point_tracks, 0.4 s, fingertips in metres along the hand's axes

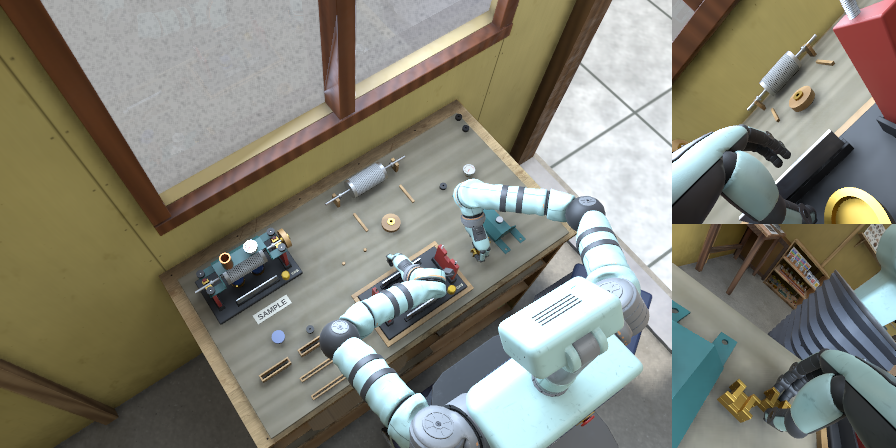R 404 77 1708, 3 43 90, 30 86 -42, 12, tips 13 28 104, 20 52 105, 6 52 105. L 181 133 1663, -2 37 93, 59 75 -29, 54, tips 13 -6 104, 20 -72 105, 5 -73 105. Base. Camera 1609, -3 -44 -90
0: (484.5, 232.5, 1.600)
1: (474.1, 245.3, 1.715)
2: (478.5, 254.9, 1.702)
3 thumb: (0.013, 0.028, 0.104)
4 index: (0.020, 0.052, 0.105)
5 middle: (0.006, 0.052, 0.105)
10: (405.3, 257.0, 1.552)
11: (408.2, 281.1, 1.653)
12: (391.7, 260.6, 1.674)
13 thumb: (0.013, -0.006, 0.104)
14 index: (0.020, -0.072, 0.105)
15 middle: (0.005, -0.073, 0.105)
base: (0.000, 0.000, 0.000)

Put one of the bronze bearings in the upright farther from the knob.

0: (486.0, 229.3, 1.582)
1: (476.1, 244.1, 1.694)
2: (478.8, 250.3, 1.686)
3 thumb: (0.014, 0.034, 0.102)
4 index: (0.020, 0.050, 0.104)
5 middle: (0.005, 0.049, 0.104)
10: (406.1, 253.4, 1.532)
11: (409.0, 278.1, 1.632)
12: (392.3, 257.3, 1.654)
13 thumb: (0.013, -0.005, 0.105)
